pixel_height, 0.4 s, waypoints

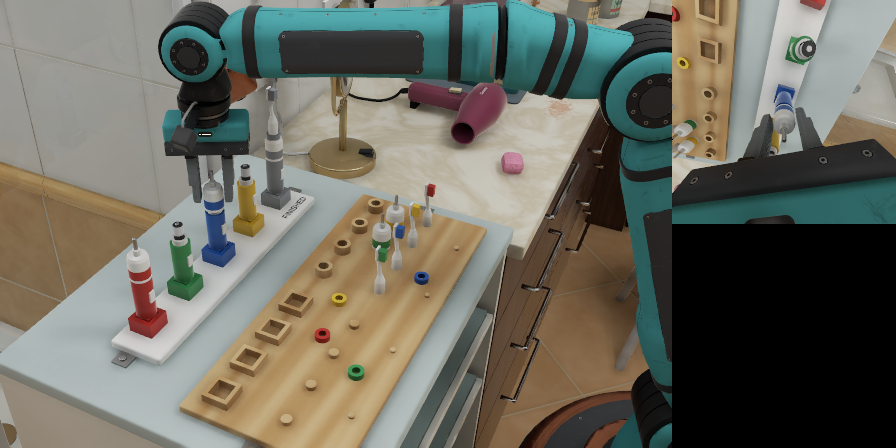R -168 615 943, 0 100 0, -100 0 -5, 33. Camera 735, 1 58 82, 100 -1 0

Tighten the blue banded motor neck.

R212191120500489501509
